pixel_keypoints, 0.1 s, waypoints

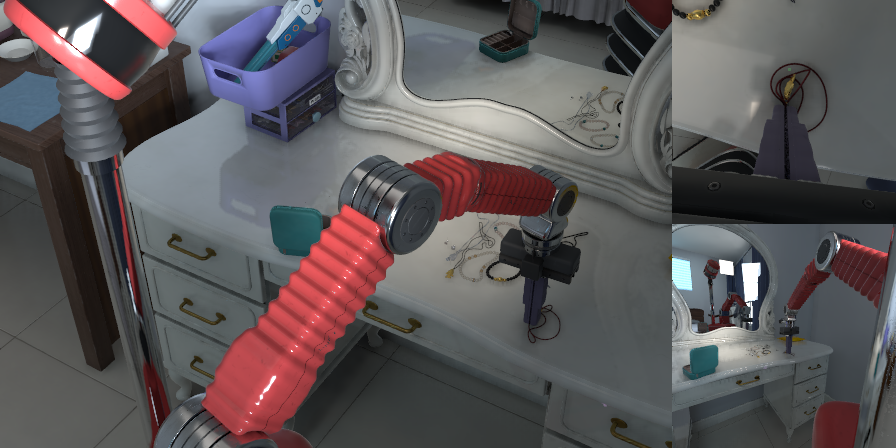R 355 166 1759, 4 79 61, 86 29 -42, 1. Camera 2037, -4 -79 -62

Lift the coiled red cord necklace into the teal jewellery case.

R701543491690617491699621492
